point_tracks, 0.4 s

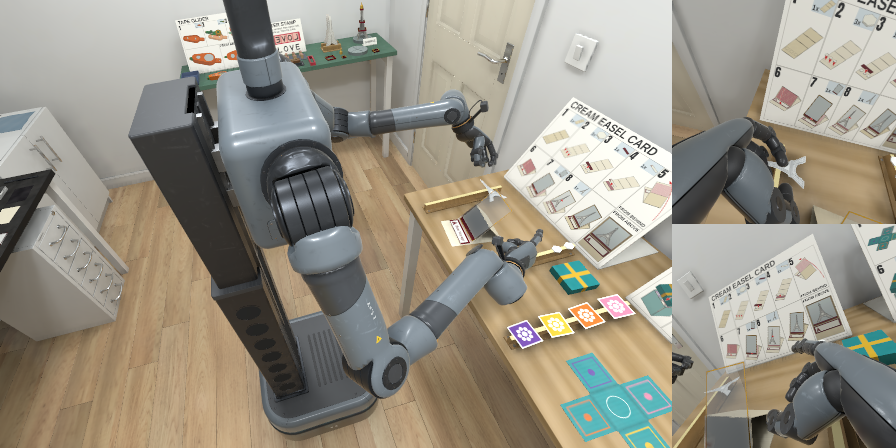R 457 42 905, -5 -32 95, 99 -12 1, 55, tips 19 29 123, 32 134 105, 6 66 125, -17 99 121. L 463 -174 1033, 17 99 -3, -74 11 -66, 9, tips 17 -28 108, 25 -64 109, 6 -44 75, -13 -40 67. Base. Camera 778, -8 -69 -72
0: (530.3, 256.9, 0.792)
1: (490.0, 240.3, 0.905)
2: (517.3, 236.8, 0.906)
3: (0.019, 0.029, 0.123)
4: (0.032, 0.134, 0.105)
5: (0.006, 0.066, 0.125)
6: (-0.017, 0.099, 0.121)
10: (477.7, 128.6, 1.036)
11: (482.6, 166.5, 1.023)
12: (486.9, 166.6, 1.042)
13: (0.017, -0.028, 0.108)
14: (0.025, -0.064, 0.109)
15: (0.006, -0.044, 0.075)
16: (-0.013, -0.040, 0.067)
base: (0.000, 0.000, 0.000)

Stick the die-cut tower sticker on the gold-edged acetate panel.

0: (530.3, 256.9, 0.792)
1: (490.0, 240.3, 0.905)
2: (517.2, 236.8, 0.906)
3: (0.019, 0.028, 0.123)
10: (485.5, 123.9, 1.007)
11: (484.1, 164.6, 1.030)
12: (488.3, 162.9, 1.049)
13: (0.017, -0.027, 0.108)
14: (0.026, -0.064, 0.109)
